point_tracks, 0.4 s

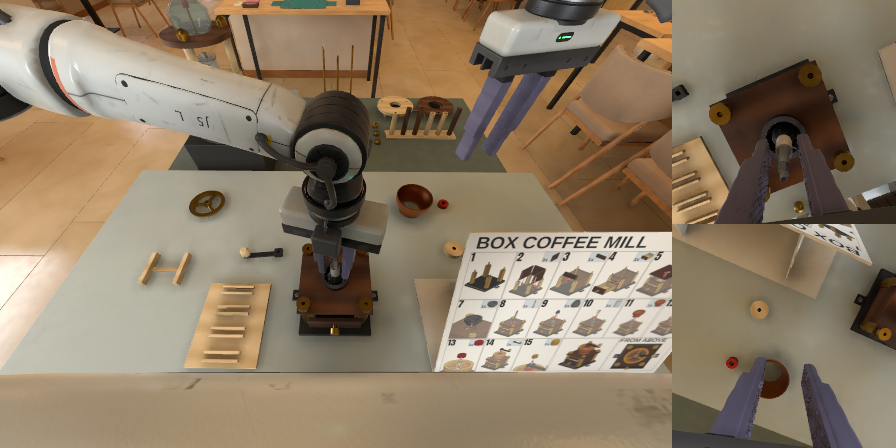R 228 -122 380, 0 59 81, -97 20 -15, 39. L -2 77 418, 0 59 81, 97 21 -15, 30. Base. Head 0 54. Camera 538, 0 -58 -81
0: (526.7, 61.6, 0.282)
1: (493.2, 144.1, 0.384)
2: (461.1, 149.7, 0.375)
10: (333.5, 227.8, 0.321)
11: (347.5, 269.9, 0.414)
12: (320.5, 263.2, 0.422)
base: (0.000, 0.000, 0.000)
head: (-0.002, 0.949)

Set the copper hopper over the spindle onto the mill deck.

0: (480.4, 104.5, 0.366)
1: (470.9, 161.2, 0.471)
2: (427.8, 169.3, 0.457)
10: (329.3, 190.2, 0.266)
11: (346.6, 248.4, 0.360)
12: (315.6, 241.1, 0.368)
